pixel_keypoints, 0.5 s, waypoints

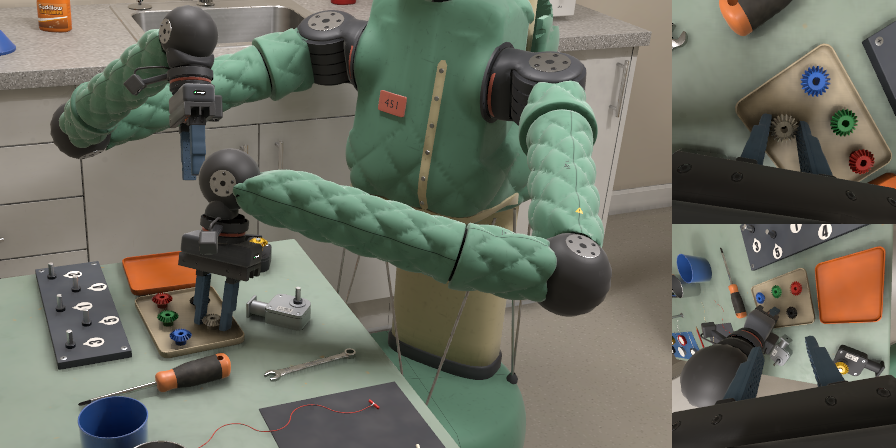R -215 -82 1431, 5 100 -7, -36 8 93, 50. L -180 139 1388, -14 97 20, -93 -20 32, 31. Camera 747, 4 -90 -43

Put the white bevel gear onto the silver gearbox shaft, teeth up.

R355301500 L387498492365612491389622493
